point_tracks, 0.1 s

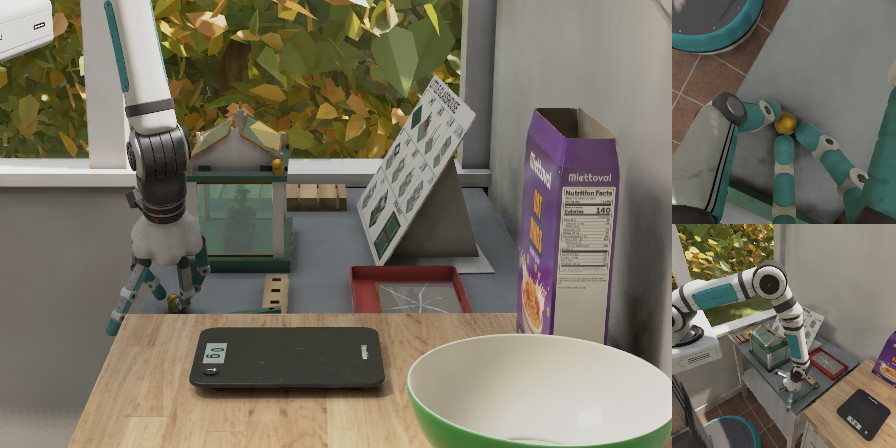R -243 104 1660, -1 81 59, 95 20 -25, 21, tips 0 -18 147, 112 -37 130, 11 15 147, -11 15 147, -113 -36 129. Base. Camera 594, 1 -96 -28
0: (164.9, 228.1, 1.589)
1: (158.5, 290.2, 1.665)
2: (183.6, 296.2, 1.655)
3: (0.000, -0.018, 0.147)
4: (0.112, -0.037, 0.130)
5: (0.011, 0.015, 0.147)
6: (-0.011, 0.015, 0.147)
7: (-0.113, -0.036, 0.129)
base: (0.000, 0.000, 0.000)

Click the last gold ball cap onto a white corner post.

0: (165.4, 231.1, 1.592)
1: (165.0, 294.4, 1.666)
2: (178.3, 297.5, 1.661)
3: (0.000, -0.013, 0.147)
4: (0.113, -0.037, 0.129)
5: (0.007, 0.010, 0.147)
6: (-0.008, 0.010, 0.147)
